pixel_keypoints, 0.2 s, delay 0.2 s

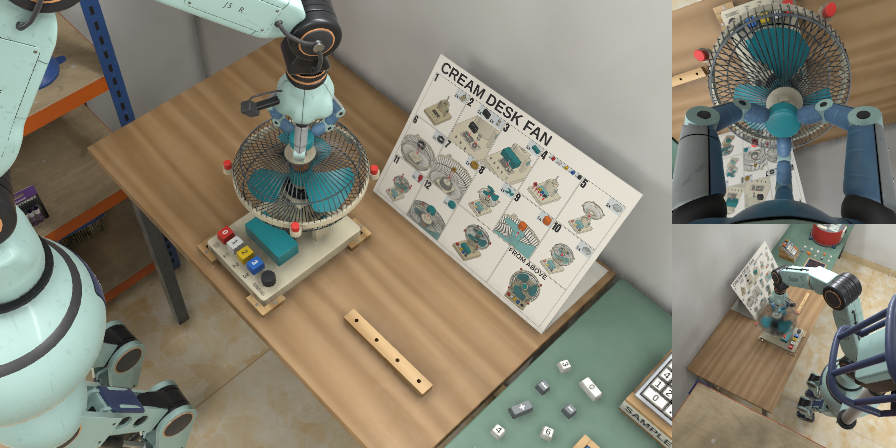R -55 -137 1218, -8 52 85, 6 -85 53, 34, tips 0 -26 132, 21 12 132, -21 12 132. Base. Camera 1168, 0 -58 -81

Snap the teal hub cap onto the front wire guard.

R459289503461383502463356497t500505497i491495495m509494495 B500500500
